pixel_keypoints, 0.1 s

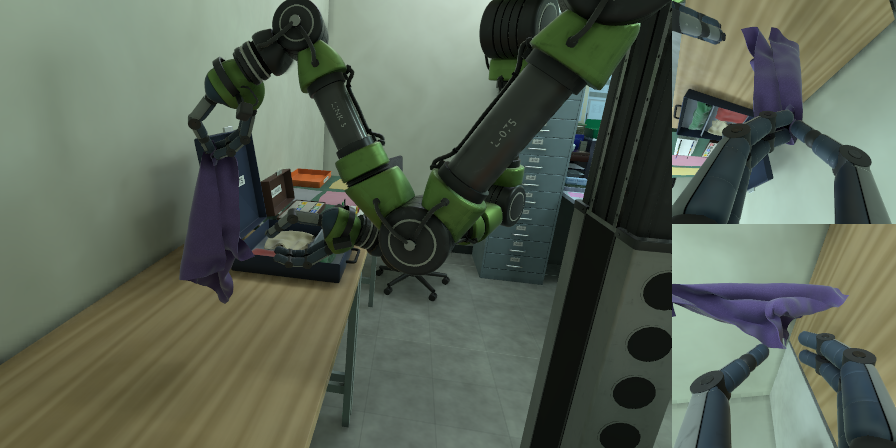R -104 35 767, -97 21 9, 23 78 58, 32, tips 0 -25 145, 12 24 147, -12 24 147. L -198 -129 714, -38 72 58, -89 -12 -44, 0, tips 0 16 143, 12 1 145, -12 2 144. Base. Camera 1356, 5 -95 -31

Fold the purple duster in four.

R502508501435515504441541498t500507498i500494498m500493498 L400290500t500475487i500519489m500517489 B500500500
